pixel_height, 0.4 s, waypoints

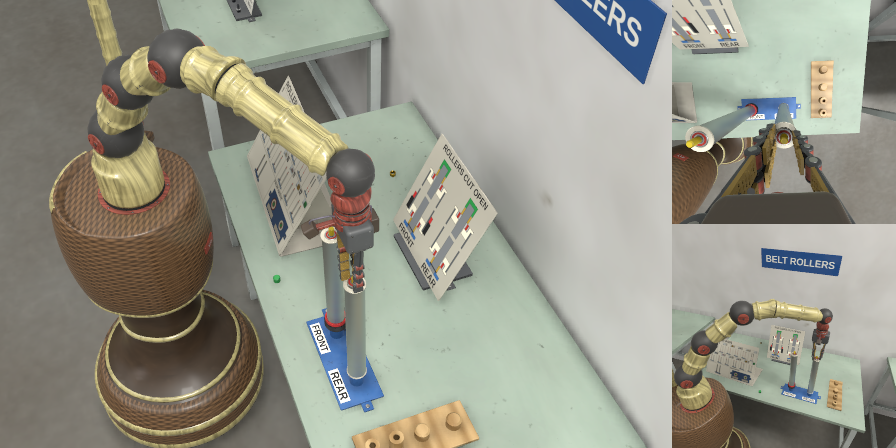R -2 1155 936, 1 100 0, 33 0 -94, 26. Base. Camera 1539, -2 73 68, 100 3 0

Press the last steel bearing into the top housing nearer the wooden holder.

R353276384500500500515 B500500500
